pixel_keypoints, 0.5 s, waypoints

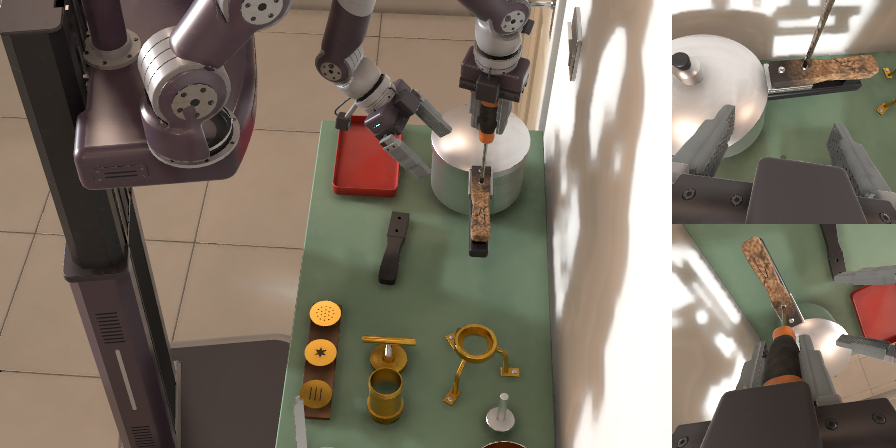R 241 -164 1763, 2 65 76, -92 -28 26, 30. L 161 -126 1887, 70 64 31, -39 71 -59, 94. Base. Camera 1534, -2 -65 -76

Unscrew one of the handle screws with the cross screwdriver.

R656258501657335510641355492 L545316500 B500500500
